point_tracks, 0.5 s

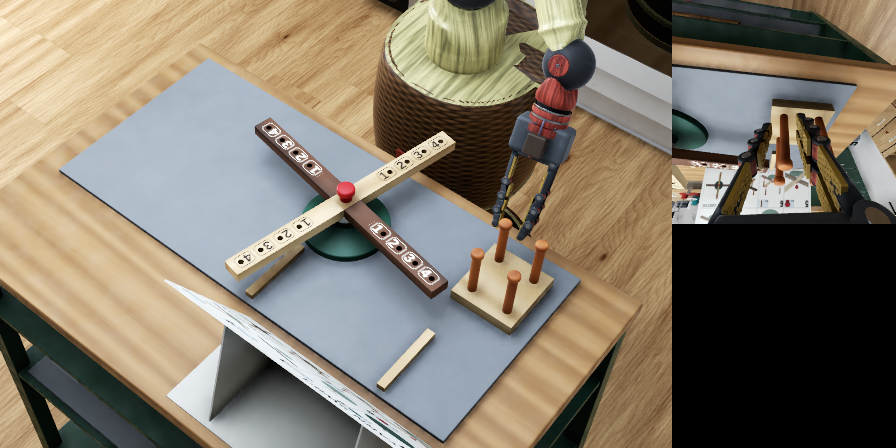R 296 -6 1798, -25 89 39, 87 39 -32, 36. Camera 2346, 0 -64 -77
0: (535.4, 154.0, 1.751)
1: (496.7, 212.8, 1.807)
2: (527.4, 225.7, 1.789)

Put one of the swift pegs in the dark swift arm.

0: (524.4, 179.2, 1.752)
1: (486.1, 237.3, 1.807)
2: (516.6, 250.4, 1.790)
